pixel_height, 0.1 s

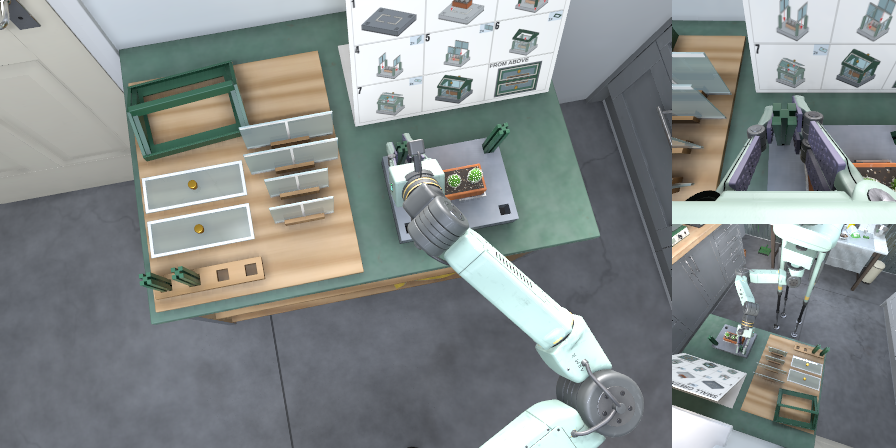R 126 931 352, -13 65 75, 98 -1 18, 19. Base. Camera 1035, 1 98 22, 100 -1 0

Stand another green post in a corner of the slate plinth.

R399149101500500500490 B500500500
